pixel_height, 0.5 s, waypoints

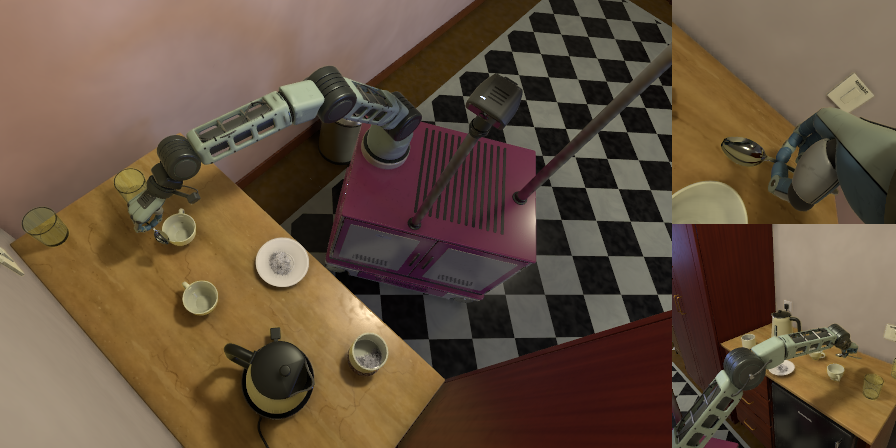R -338 1033 465, -12 99 -11, -71 -16 -69, 0, tips 15 30 91, 17 42 92, 5 37 56, -8 35 50, -18 34 45. Camera 1151, 12 89 44, 99 -13 0

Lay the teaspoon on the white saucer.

R221247109502505481500t500504498i500496498m500500501r500500500l500500500
